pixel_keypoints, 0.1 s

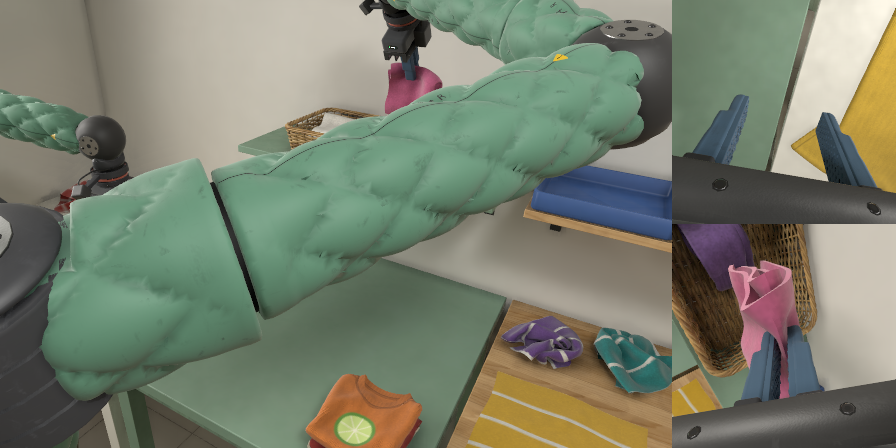R 156 -312 1015, 25 52 81, 44 -81 38, 8. L -439 20 1047, 4 88 48, -87 -21 46, 58. Base. Camera 1558, 3 -89 -46

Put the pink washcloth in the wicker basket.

R571213529578286530582275527 L278435500 B500500500
